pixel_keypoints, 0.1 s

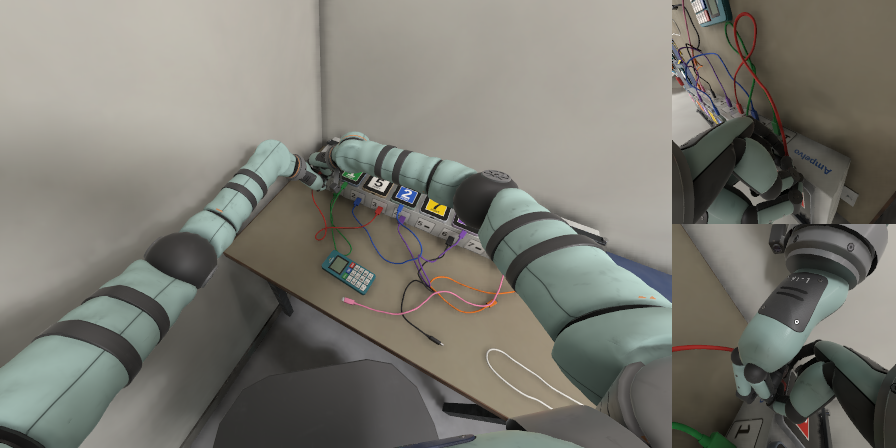R -49 -150 728, -1 30 95, -84 -52 16, 2, tips 17 29 90, 18 49 92, 5 38 52. L -54 -142 721, 15 -37 92, -77 -63 -13, 0, tips 16 -31 88, 16 -46 89, 5 -37 57. Base. Head -9 46. Camera 1332, 3 -58 -81

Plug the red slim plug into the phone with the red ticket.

R480391502484428502481424500t500509496i499490494m500500500 L472441502479425502484431502t501488495i502511495m500500497 B500500500
